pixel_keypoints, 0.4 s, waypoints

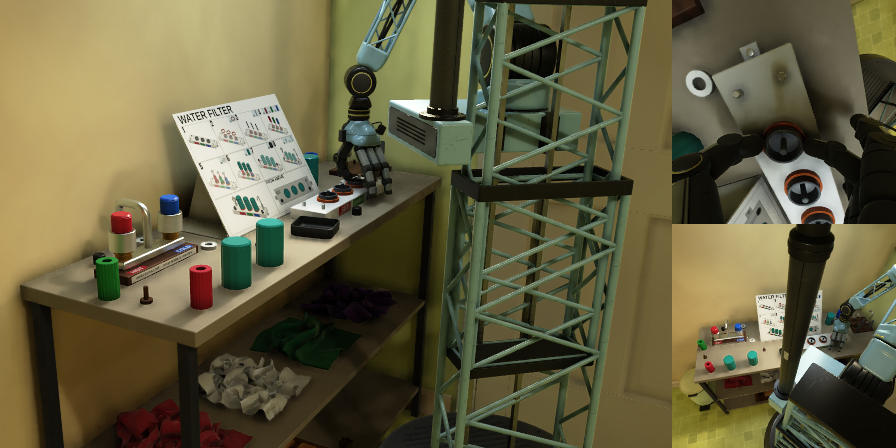R 57 -116 2050, -2 95 30, 64 25 -73, 47, tips 0 -37 159, 30 95 176, 0 34 161, -30 95 176. Camera 1400, 3 -95 -30

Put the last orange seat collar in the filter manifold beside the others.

R521373500514434498526440503t500505498i500500500m500492498r500499500
